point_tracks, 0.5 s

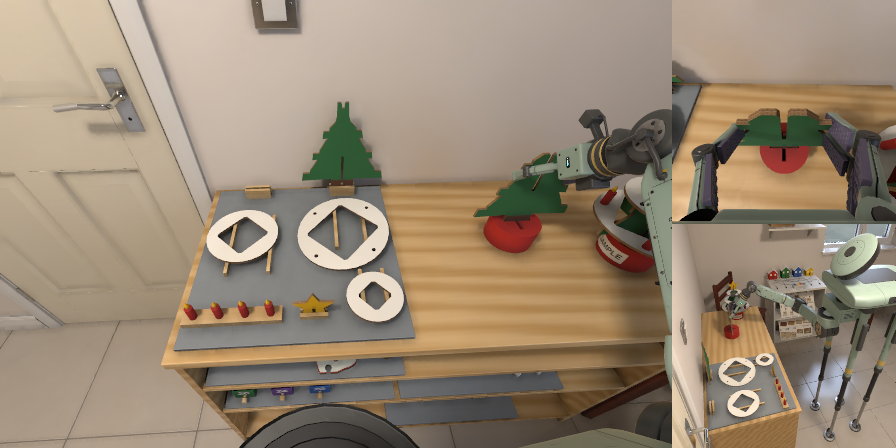R 426 -102 659, -4 3 100, 100 -5 4, 96. Base. Head -3 46. Camera 597, 0 -70 -72
0: (591.0, 160.6, 0.540)
1: (514.6, 174.6, 0.657)
2: (569.1, 172.3, 0.662)
base: (0.000, 0.000, 0.000)
head: (-0.050, 0.799)

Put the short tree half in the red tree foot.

0: (590.9, 160.5, 0.540)
1: (510.7, 174.7, 0.657)
2: (572.8, 172.2, 0.662)
